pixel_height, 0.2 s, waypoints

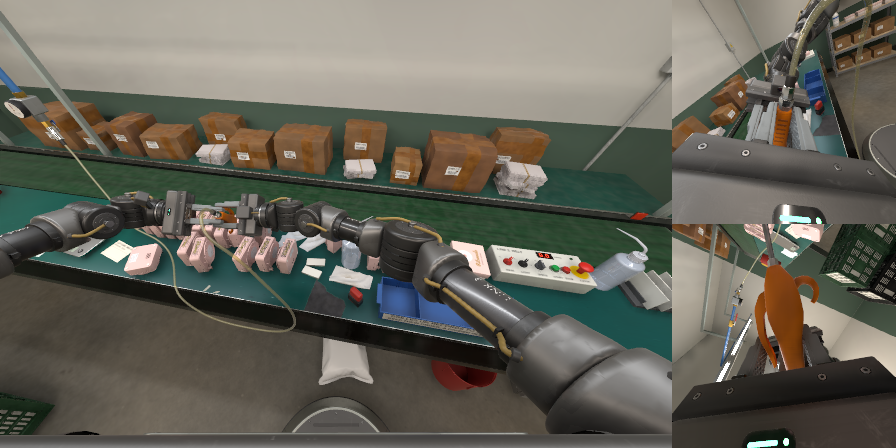R -325 433 454, -99 10 11, -3 58 -81, 45. L -309 407 424, 99 10 3, -4 60 -80, 21. Base. Head 0 46. Camera 738, 0 72 70, 100 0 0

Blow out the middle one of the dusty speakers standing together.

R218215304499500500533 L217214333501500500486 B500500500
